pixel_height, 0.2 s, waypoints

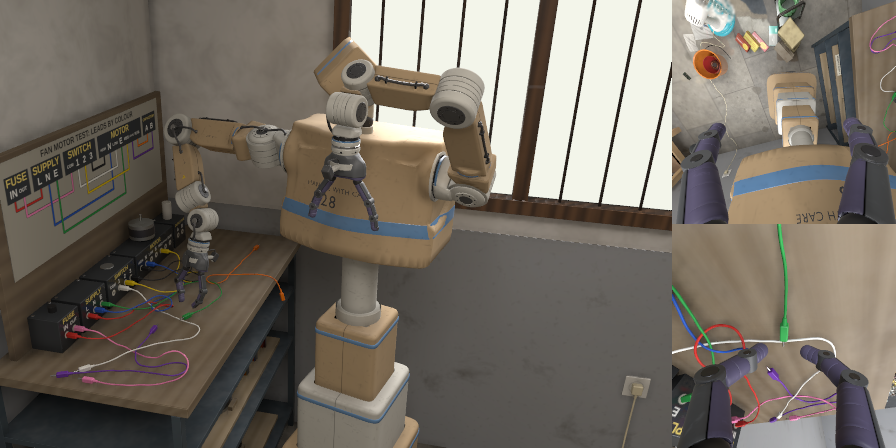R -390 926 1630, -18 96 -23, 80 0 -60, 35, tips 0 -26 146, 0 26 147. L 32 529 1306, 0 100 0, -90 0 44, 126, tips 0 75 146, 0 -74 147. Base. Camera 981, 1 38 92, 100 -3 0

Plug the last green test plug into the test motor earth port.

R187306035500500500492t500505500i500495500 L342217452 B500500500
